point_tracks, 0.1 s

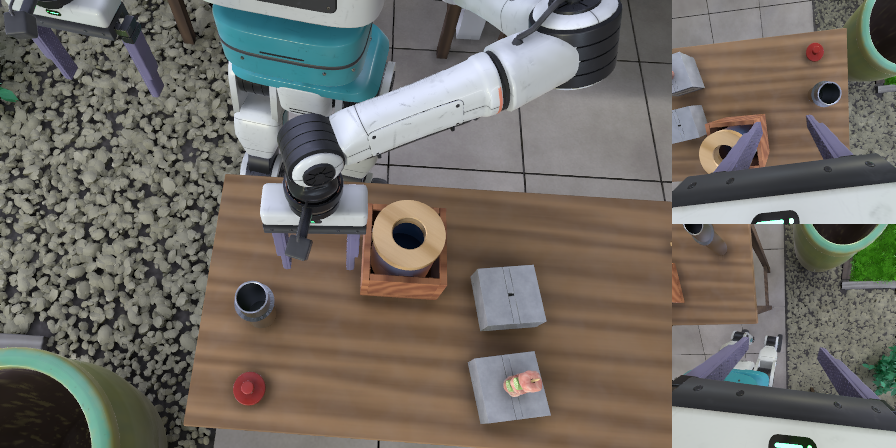R -334 -219 772, 0 37 93, -97 -22 9, 128. L -26 52 770, 0 50 87, -100 -2 1, 82. Base. Camera 1770, 0 -37 -93
0: (73.2, 16.0, 0.661)
1: (157.7, 85.7, 0.766)
2: (64.8, 66.5, 0.778)
10: (314.7, 216.8, 0.666)
11: (283.5, 257.5, 0.771)
12: (352.1, 258.7, 0.770)
base: (0.000, 0.000, 0.000)

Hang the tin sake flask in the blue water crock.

0: (73.2, 16.0, 0.661)
1: (157.7, 85.6, 0.766)
2: (64.9, 66.5, 0.779)
10: (279.8, 228.4, 0.658)
11: (251.5, 265.3, 0.764)
12: (320.2, 273.1, 0.759)
